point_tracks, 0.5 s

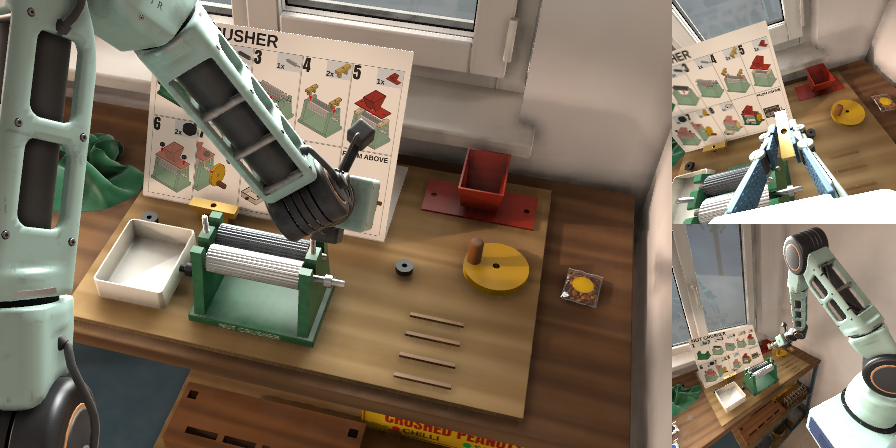R 28 -36 1094, 21 -4 98, 96 20 -19, 19. Base. Camera 948, 0 -72 -70
0: (337.5, 197.2, 0.977)
1: (341.6, 193.4, 1.098)
2: (369.9, 199.0, 1.091)
base: (0.000, 0.000, 0.000)

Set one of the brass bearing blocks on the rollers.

0: (288.1, 228.7, 0.958)
1: (300.3, 221.8, 1.078)
2: (321.2, 226.0, 1.073)
